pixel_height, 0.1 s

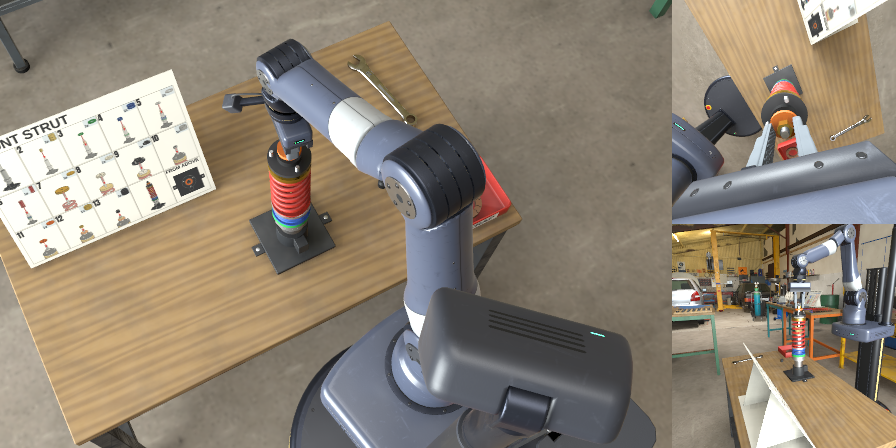R -36 1179 651, 0 100 1, -34 -1 94, 28. Base. Camera 1584, 3 92 39, 100 -4 0

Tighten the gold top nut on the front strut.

R288143405500442499500
